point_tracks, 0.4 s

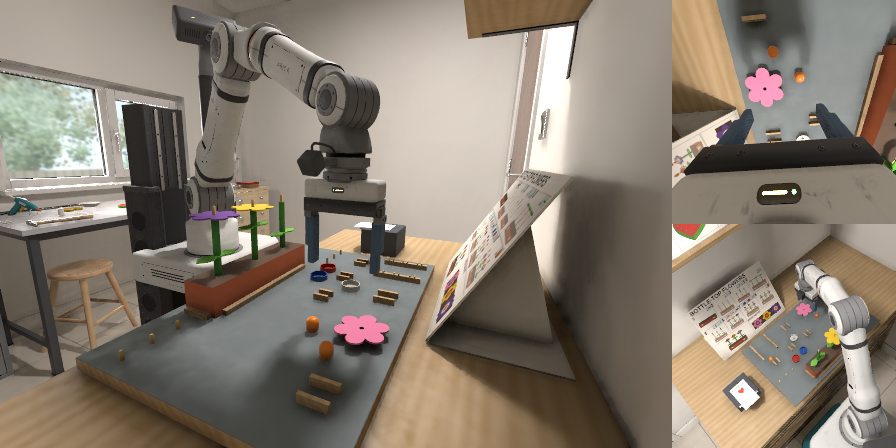R 10 53 467, -2 98 21, -91 -11 40, 91. Camera 281, 2 -98 -21
0: (344.1, 178.5, 0.442)
1: (376.9, 263.9, 0.445)
2: (309.9, 252.6, 0.489)

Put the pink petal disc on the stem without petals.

0: (364.9, 221.0, 0.427)
1: (399.3, 309.0, 0.430)
2: (328.0, 293.5, 0.475)
